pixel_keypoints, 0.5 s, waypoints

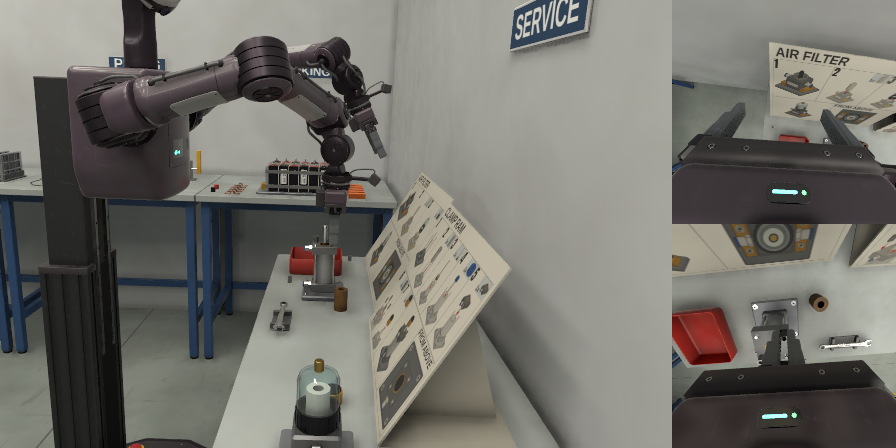R -5 35 1239, -4 97 23, 0 23 -97, 9. L 118 -200 1464, 42 88 22, 4 23 -97, 110. Base. Camera 462, 4 -97 -23

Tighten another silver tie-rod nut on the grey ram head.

R499445499501521491493521507 L524330500545393500539387500
